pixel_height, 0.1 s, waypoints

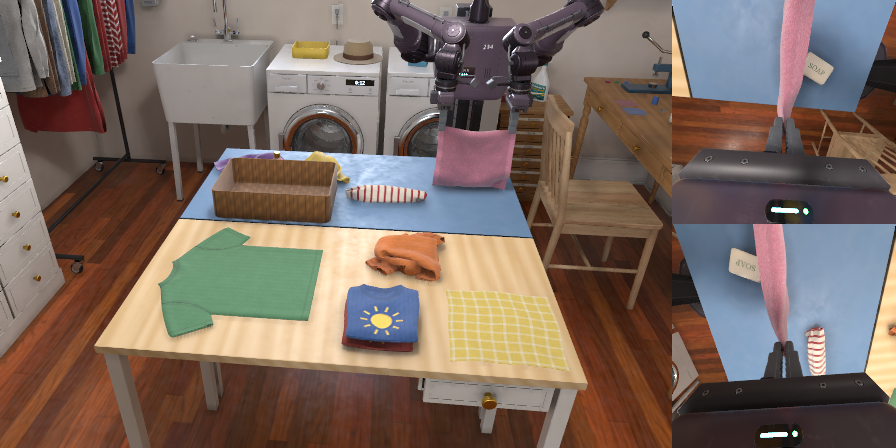R 342 650 1693, 1 100 1, -10 1 -99, 4. L 560 650 1673, 1 100 1, 9 -1 100, 4. Base. Camera 870, 0 51 86, 100 0 0

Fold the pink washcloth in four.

R441133202500498502501 L511136202500501500501 B500500500
